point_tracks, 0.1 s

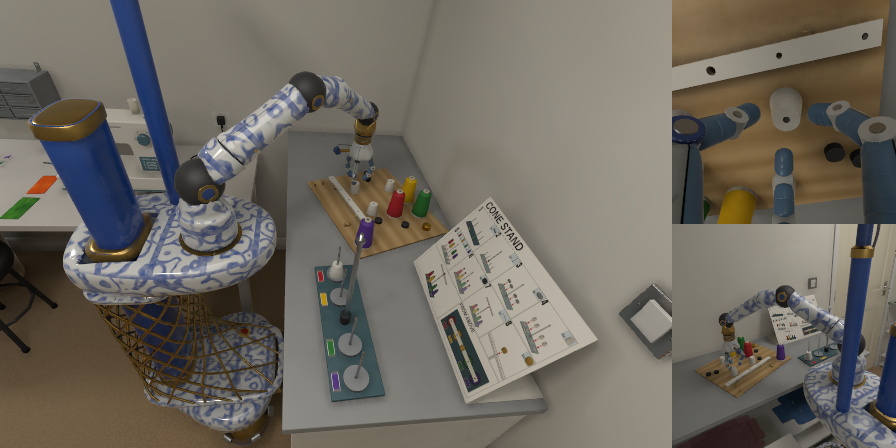R 77 -178 1249, -11 75 65, 29 -61 74, 47, tips 0 -31 146, 27 16 147, -27 15 146. Base. Camera 1603, 9 -75 -66
0: (360.3, 147.9, 1.171)
1: (353.2, 180.7, 1.225)
2: (357.4, 171.9, 1.274)
3: (0.000, -0.031, 0.146)
4: (0.027, 0.016, 0.147)
5: (-0.027, 0.015, 0.146)
base: (0.000, 0.000, 0.000)

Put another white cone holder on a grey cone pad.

0: (360.5, 148.8, 1.175)
1: (353.6, 181.4, 1.230)
2: (357.8, 172.4, 1.279)
5: (-0.027, 0.015, 0.147)
